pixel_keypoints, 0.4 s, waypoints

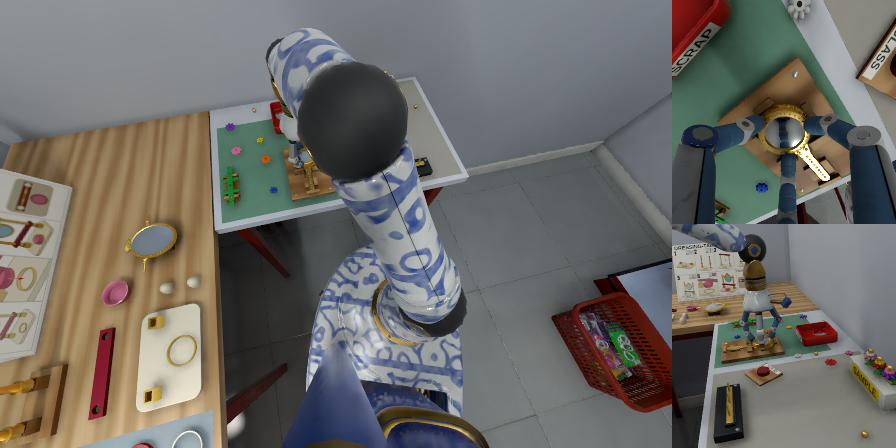R -88 -198 674, 1 39 92, 59 74 -32, 48, tips 0 -32 146, 27 16 144, -25 21 146. Camera 578, 0 -39 -92

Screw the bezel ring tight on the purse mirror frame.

R461344503461382504476408499t500488501i510504502m490500501
